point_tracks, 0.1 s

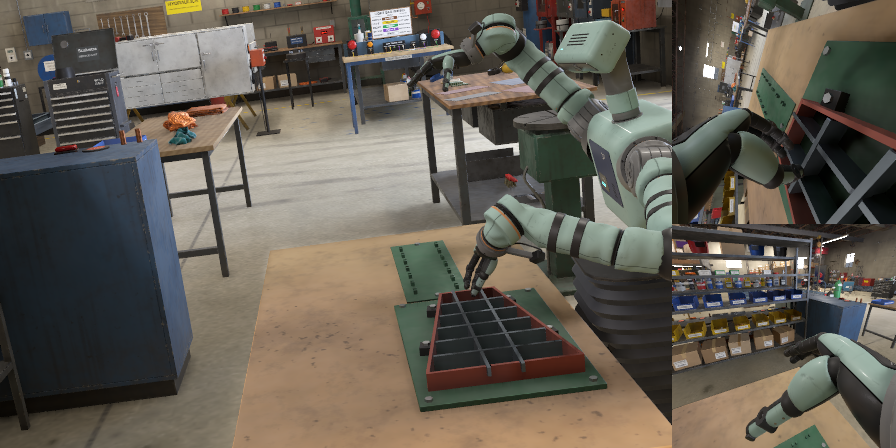R 213 -317 1951, -48 83 -28, -72 -19 67, 81, tips 13 -10 103, 18 89 104, 3 90 105. L 272 126 1674, -29 91 29, 1 31 -95, 20, tips 12 -23 104, 18 -56 106, 3 -56 106. Base. Camera 646, -13 -96 -25
0: (450.3, 44.7, 1.984)
1: (445.0, 87.0, 1.917)
2: (410.4, 83.4, 1.984)
3: (0.013, -0.010, 0.103)
4: (0.018, 0.089, 0.104)
5: (0.003, 0.090, 0.105)
10: (493.9, 231.8, 1.639)
11: (474.4, 290.8, 1.655)
12: (471.1, 283.1, 1.693)
13: (0.012, -0.023, 0.104)
14: (0.018, -0.056, 0.106)
15: (0.003, -0.056, 0.106)
base: (0.000, 0.000, 0.000)

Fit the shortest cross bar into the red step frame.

0: (450.4, 44.7, 1.984)
1: (445.0, 86.9, 1.917)
2: (410.4, 83.4, 1.985)
10: (500.7, 210.7, 1.629)
11: (481.5, 271.1, 1.640)
12: (477.3, 262.2, 1.687)
13: (0.012, -0.016, 0.105)
14: (0.018, -0.062, 0.106)
15: (0.003, -0.062, 0.106)
